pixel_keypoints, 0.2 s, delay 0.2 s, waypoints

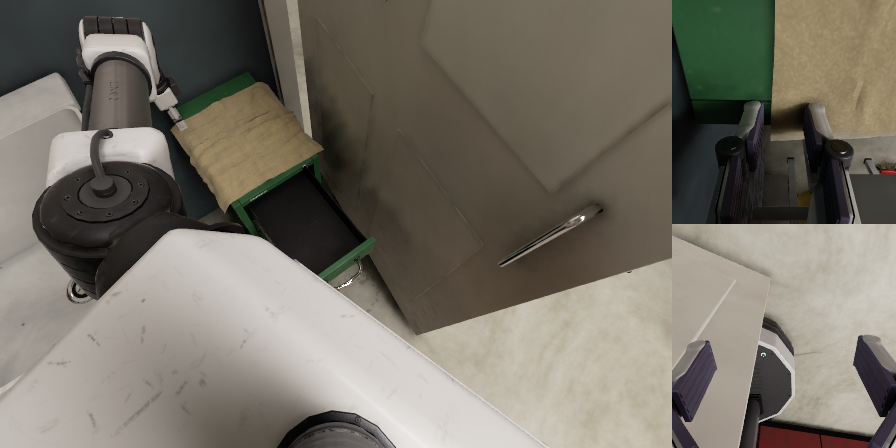R 504 63 685, 0 38 92, 80 55 -23, 96. L -461 -301 970, 1 40 92, 59 74 -32, 30. Camera 1421, 0 -38 -93

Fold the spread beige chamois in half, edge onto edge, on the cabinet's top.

R788513500715520500769568500 L324301501347355502340340499
